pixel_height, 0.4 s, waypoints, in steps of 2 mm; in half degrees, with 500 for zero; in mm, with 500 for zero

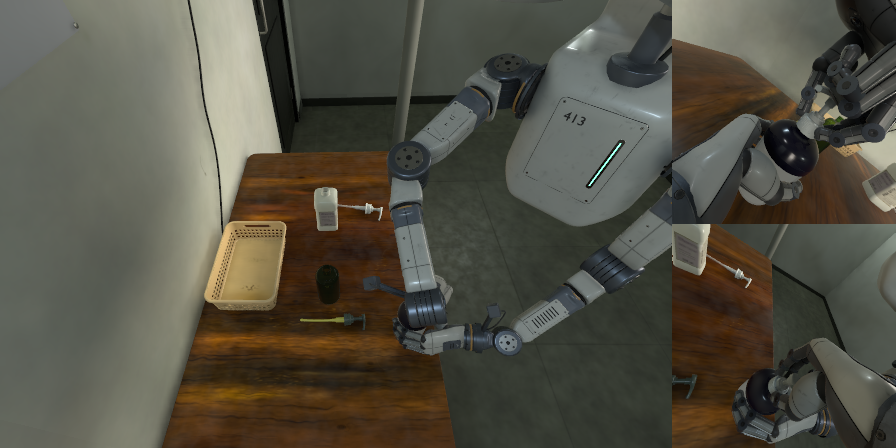R 159 701 347, -1 100 1, 44 0 90, 20, tips 15 28 124, 24 62 125, 6 63 125, -10 41 60, -21 40 55. L 148 783 359, -63 27 73, 76 5 64, 54, tips 15 -10 124, 21 -80 125, 4 -79 125, -12 -82 122, -28 -83 109. Camera 1592, -3 76 64, 100 3 0

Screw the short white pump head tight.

R417304445499598500485t505538482i497480492m500482491r500501497l500500497 L406315404500500499485t501472496i499513499m500507499r500506500l500501500
